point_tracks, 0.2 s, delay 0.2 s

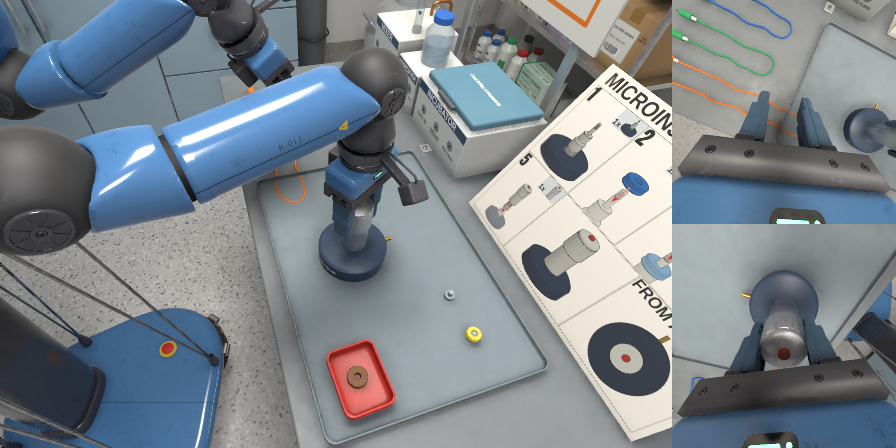R 30 -9 600, -4 62 79, -66 58 -49, 47. L -73 -218 674, 40 33 86, 53 68 -51, 37. Camera 564, 4 -62 -79
0: (362.3, 157.1, 0.506)
1: (368.6, 204.5, 0.617)
2: (340.1, 230.1, 0.584)
10: (250.1, 42.2, 0.571)
11: (300.1, 102.0, 0.659)
12: (283.9, 84.4, 0.688)

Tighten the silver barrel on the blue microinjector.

0: (361.5, 157.7, 0.506)
1: (373.2, 218.5, 0.601)
2: (335.0, 216.2, 0.601)
10: (249.9, 42.1, 0.571)
11: (299.9, 101.9, 0.659)
12: (283.7, 84.4, 0.688)
